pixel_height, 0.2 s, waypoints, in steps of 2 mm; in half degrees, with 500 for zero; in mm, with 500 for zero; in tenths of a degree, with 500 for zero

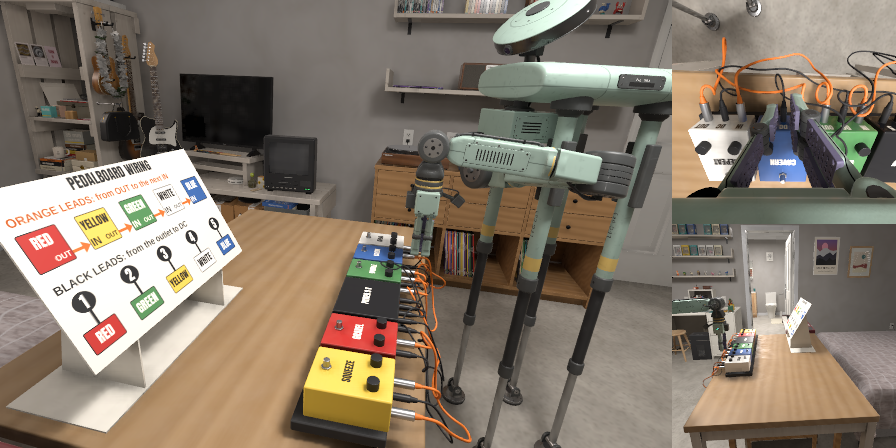R 224 347 849, 0 100 0, -19 0 -98, 15. Base. Camera 1216, 2 33 94, 100 -5 0

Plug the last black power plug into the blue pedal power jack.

R424241441500500500540 B500500500
